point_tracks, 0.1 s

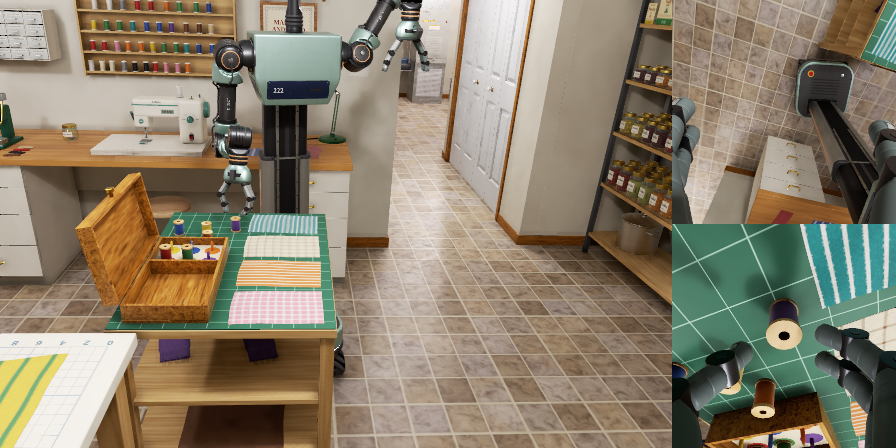R -327 -47 1719, -9 98 18, 97 13 -22, 47, tips 0 -33 145, 12 31 147, -12 32 147. L 237 -534 1792, -4 92 40, -95 9 -29, 126, tips 0 75 145, 12 -74 147, -12 -74 147. Base. Camera 1582, 3 -92 -40
0: (236.6, 171.9, 1.697)
1: (225.0, 207.3, 1.727)
2: (244.1, 209.9, 1.712)
3: (0.000, -0.033, 0.145)
4: (0.012, 0.031, 0.147)
5: (-0.012, 0.032, 0.147)
10: (408.0, 28.3, 1.745)
11: (384.9, 66.0, 1.771)
12: (424.2, 65.9, 1.814)
13: (0.000, 0.075, 0.145)
14: (0.012, -0.074, 0.147)
15: (-0.012, -0.074, 0.147)
base: (0.000, 0.000, 0.000)

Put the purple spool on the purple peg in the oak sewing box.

0: (237.0, 179.4, 1.708)
1: (225.5, 214.5, 1.738)
2: (244.6, 217.1, 1.723)
4: (0.012, 0.032, 0.147)
10: (407.8, 28.3, 1.744)
11: (384.8, 66.0, 1.771)
12: (424.1, 65.8, 1.813)
